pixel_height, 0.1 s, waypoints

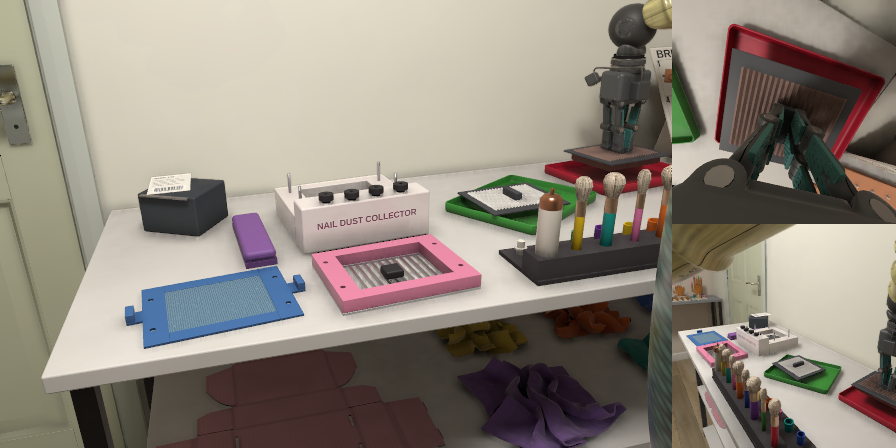R 583 307 1187, 0 100 0, 94 0 35, 12. Base. Camera 387, -2 37 93, 100 4 0

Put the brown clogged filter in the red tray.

R616142079500500500497 B500500500
